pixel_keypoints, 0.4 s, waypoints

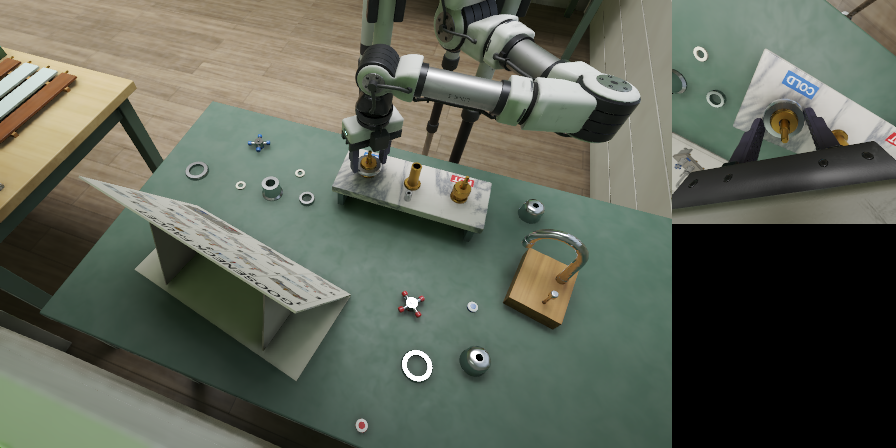R 71 -135 811, 0 54 84, 93 -31 20, 57. Base. Camera 719, 0 -54 -84

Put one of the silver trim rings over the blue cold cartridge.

R536348511517416511545403508 B500500500
